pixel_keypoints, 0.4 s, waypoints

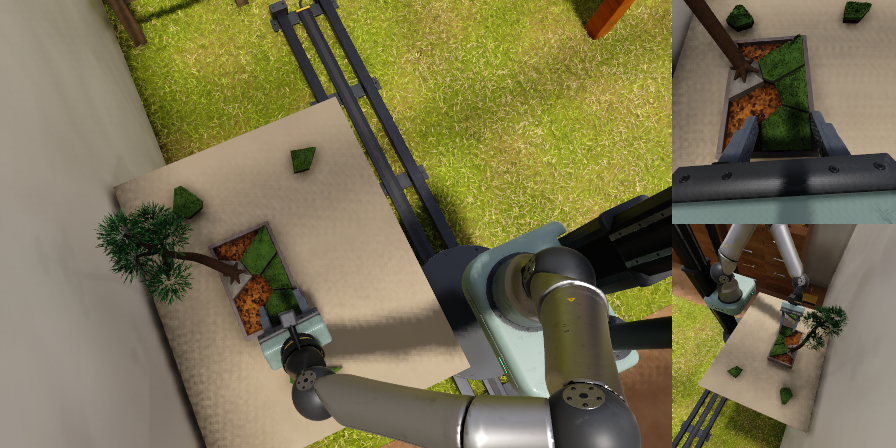R -101 150 949, -33 -45 83, 89 -43 12, 59. Base. Camera 1041, 0 -26 -97

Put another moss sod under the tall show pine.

R501710478449688470477636477 B500500500
